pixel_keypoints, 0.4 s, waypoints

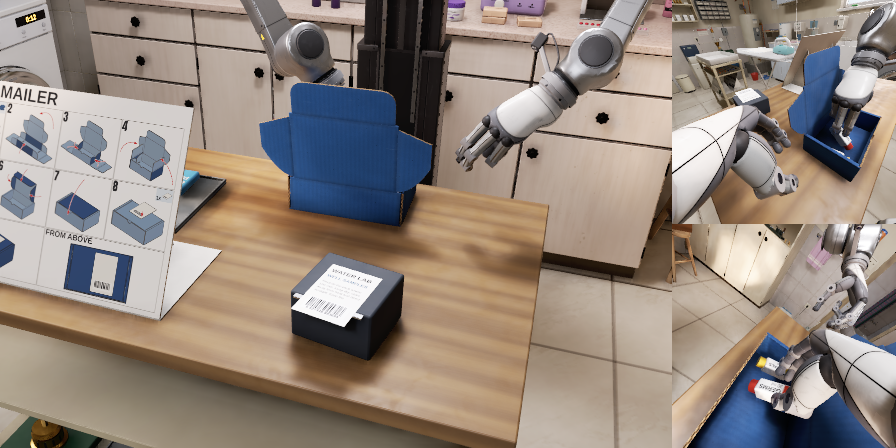R 51 -109 1228, 0 87 50, 96 15 -25, 26, tips 15 29 134, 26 71 136, 7 72 135, -11 47 60. L 235 -115 1124, -35 55 76, 73 -35 59, 42, tips 14 -22 134, 25 -80 135, 7 -79 135, -10 -44 72. Base. Camera 1410, 1 -86 -51

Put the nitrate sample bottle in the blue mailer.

R473281508461370516488382503t499492500i500508500m500508500r500498509 L679322500649388499629403502t500500500r500501501 B500500500
